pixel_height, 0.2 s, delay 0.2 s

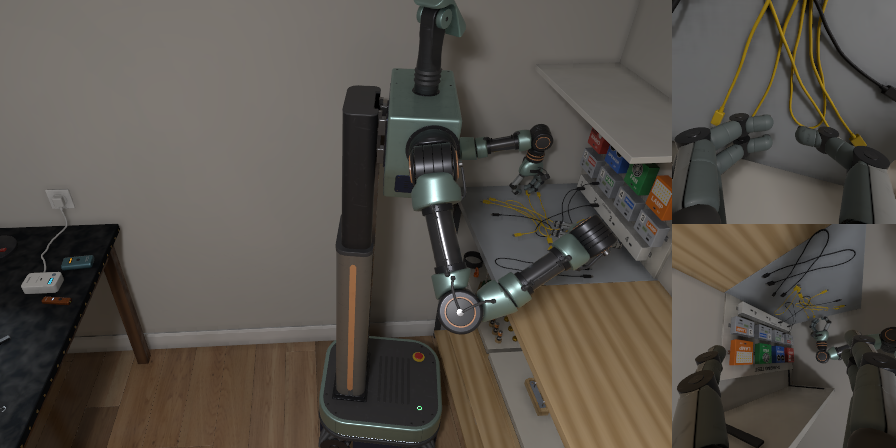R 626 811 1020, 38 58 72, -89 0 46, 126, tips 0 -75 146, 12 74 147, -12 74 147. L 684 1052 1583, -2 100 7, -93 0 -37, 21, tips 0 20 129, 12 -18 130, -12 -19 131. Base. Camera 1096, 0 60 80, 100 0 0

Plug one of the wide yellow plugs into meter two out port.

R585236286t500500500i500500500m500500500 L528188043504573500500t500500500i500500500m500500500 B500500500
